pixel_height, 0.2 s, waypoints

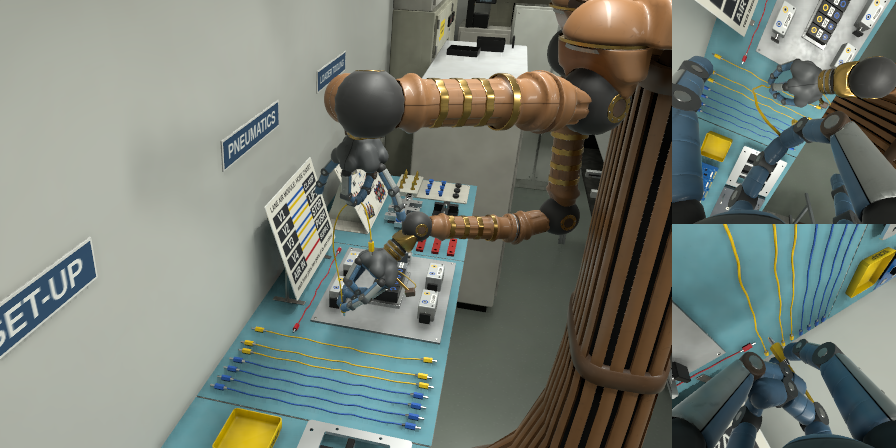R 45 933 1413, -67 69 -28, -67 -72 -18, 0, tips 0 21 146, 13 0 179, 0 -23 111, -14 -1 180. L 70 626 1393, 3 99 12, 54 -12 84, 0, tips 0 7 164, 115 0 177, 0 -7 163, -116 0 177. Base. Camera 1071, 1 44 90, 100 -2 0

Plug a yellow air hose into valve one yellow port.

R348283182500497501500t500514478i482501489m500497504r518501489 L363181488511501497501t500479480i500500500m500530468r500500500 B500500500
